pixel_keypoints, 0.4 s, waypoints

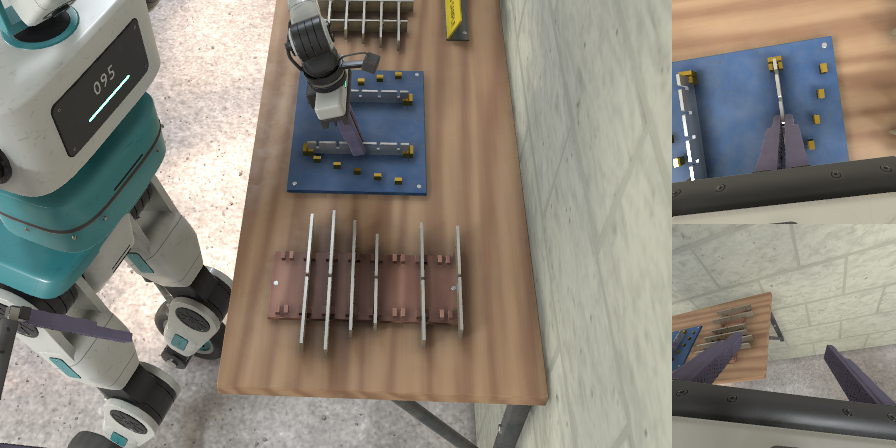R -264 199 924, 84 25 48, -13 96 -26, 128. L 40 -144 1474, 31 60 74, -5 79 -61, 5. Base. Camera 1921, -2 -62 -79

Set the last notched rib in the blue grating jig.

R165731500 L502314500520396496521370504 B500500500
